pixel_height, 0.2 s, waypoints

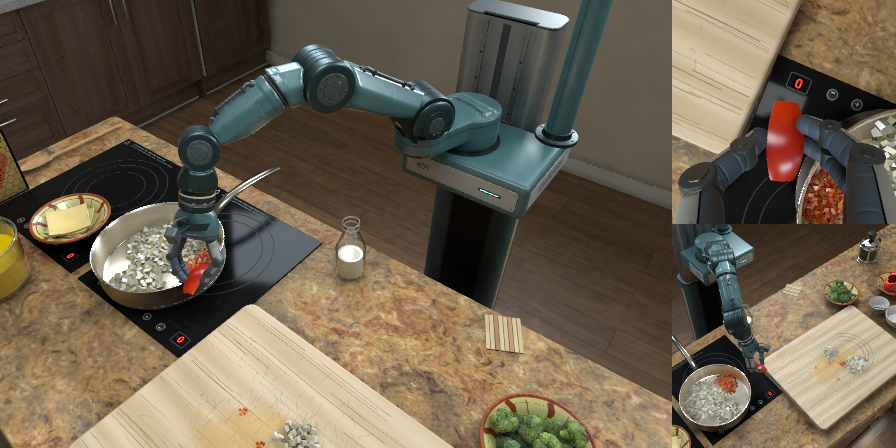R -249 694 655, -12 93 -36, -97 -4 23, 21, tips 0 -18 122, 10 16 123, -10 18 124. Camera 816, 0 66 75, 100 0 0

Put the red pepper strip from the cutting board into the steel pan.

R182257121500503499486t500505498i500499499m500493498
